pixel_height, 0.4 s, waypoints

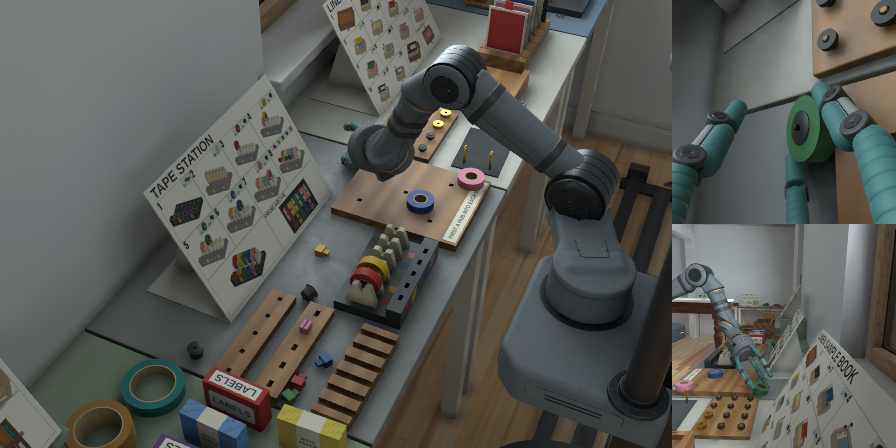R 34 1188 1590, -21 54 81, 97 19 12, 66. Base. Camera 1232, -1 67 74, 100 1 0

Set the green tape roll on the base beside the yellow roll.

R355134071498501500490 B500500500
